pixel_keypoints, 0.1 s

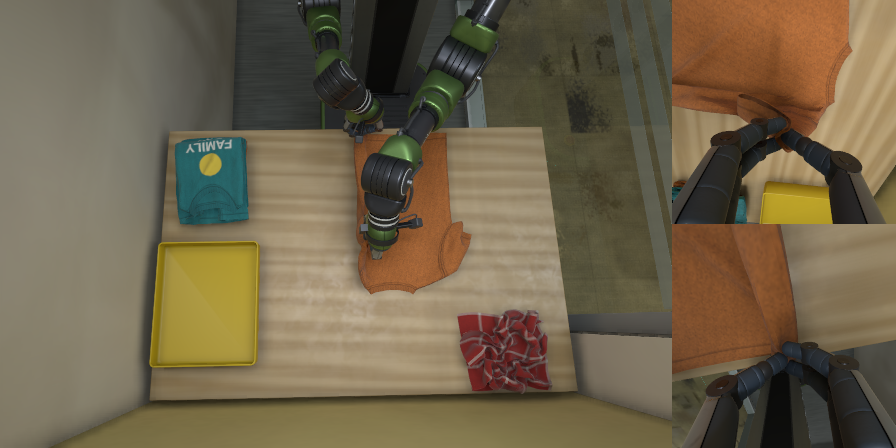R 68 -244 1120, -1 22 98, -99 -10 1, 0, tips 0 -5 141, 12 7 144, -12 8 144. L 82 34 958, -6 22 97, 7 97 -22, 0, tips 0 5 142, 12 -6 145, -12 -7 144. Base. Camera 1093, 1 -22 -97

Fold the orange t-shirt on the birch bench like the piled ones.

R530328501531362501521360501t500513493i500489495m500488495 L553506505543529505543516505t500485492i500513494m500513494 B500500500
